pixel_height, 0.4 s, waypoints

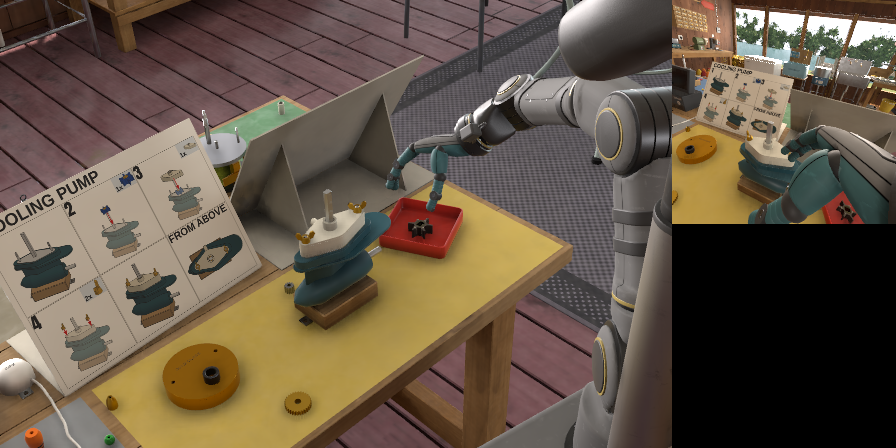R 67 755 1068, -43 82 -38, -66 0 75, 70, tips 13 -2 104, 18 80 106, 3 81 105. Base. Camera 1013, -4 60 80, 100 6 0

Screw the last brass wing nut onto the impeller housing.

R412192257499501500501t500501500i500500500m500500500 B500500500
